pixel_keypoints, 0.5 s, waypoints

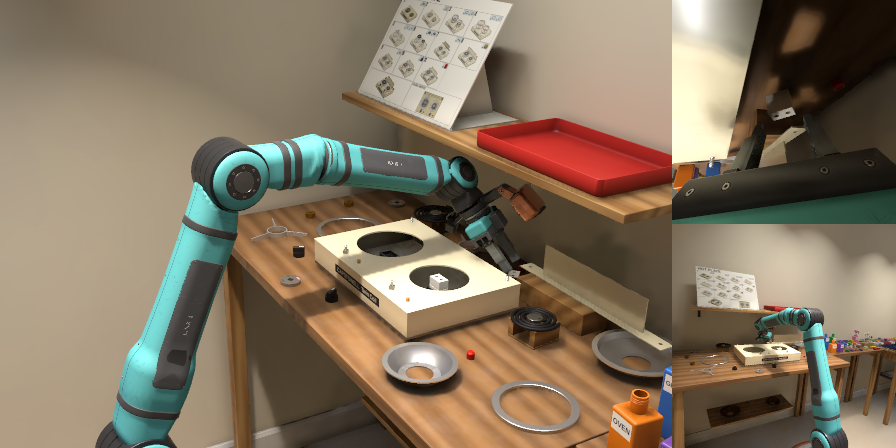R 390 84 1815, 57 82 4, 45 -35 82, 53. Base. Camera 826, -1 -93 -38

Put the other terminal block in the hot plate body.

R643489494666566500671547502 B500500500
